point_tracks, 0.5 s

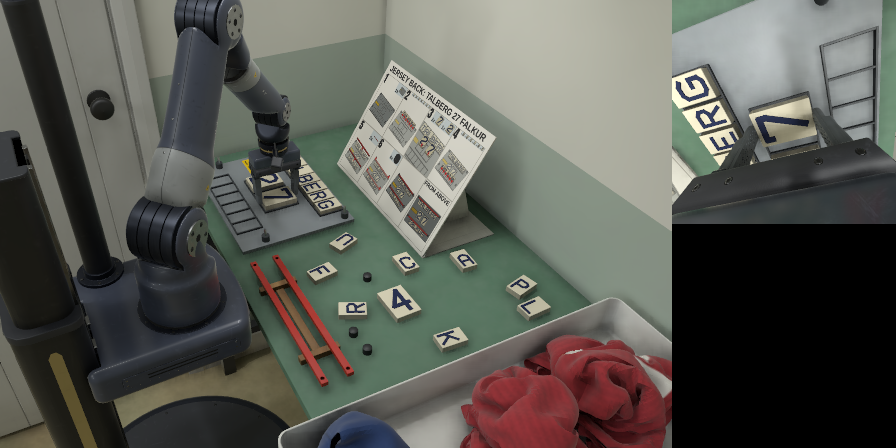R -140 -72 1544, 0 79 61, -90 27 -35, 79. Base. Camera 925, 0 -79 -61
0: (273.1, 149.2, 1.471)
1: (295.1, 187.4, 1.561)
2: (256.3, 197.9, 1.527)
base: (0.000, 0.000, 0.000)

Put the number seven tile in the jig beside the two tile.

0: (273.2, 151.1, 1.474)
1: (293.3, 189.6, 1.563)
2: (258.4, 199.1, 1.532)
